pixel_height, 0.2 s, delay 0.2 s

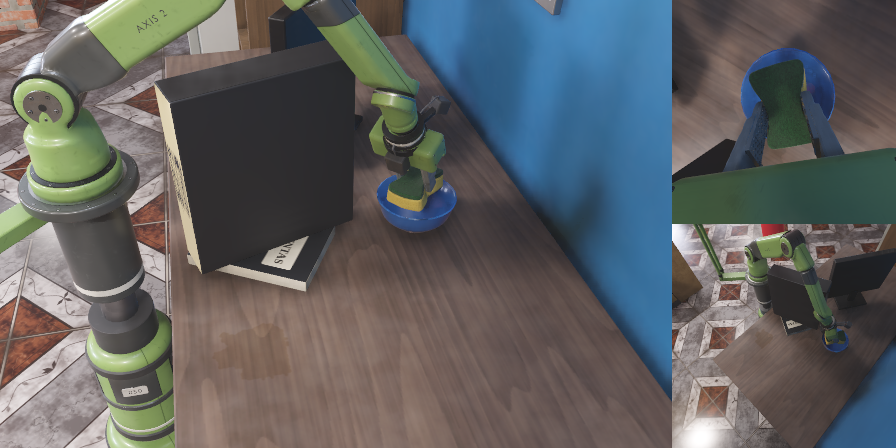R 137 651 889, 23 91 35, 83 0 -55, 42. Camera 740, 0 64 77, 100 0 0

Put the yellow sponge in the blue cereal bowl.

R415196054500500500498
